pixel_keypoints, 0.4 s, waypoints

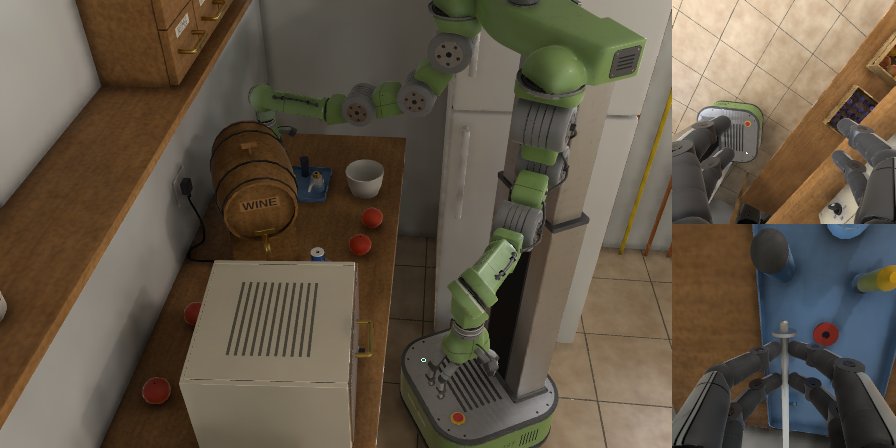R -201 -210 2143, 7 65 76, -13 76 -64, 4, tips 19 -9 146, 18 11 146, -18 11 147, -18 -9 147. L 264 320 1390, 4 76 65, -90 31 -30, 106, tips 18 61 147, 18 -61 147, -18 -61 147, -18 60 146. Base. Camera 1286, -4 -76 -65

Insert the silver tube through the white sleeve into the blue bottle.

R436312442433352444434357448t500506497i500492497m500492497r500508496 L628669500600741501647709499t500500500i500500500m500500500r500500500 B500500500
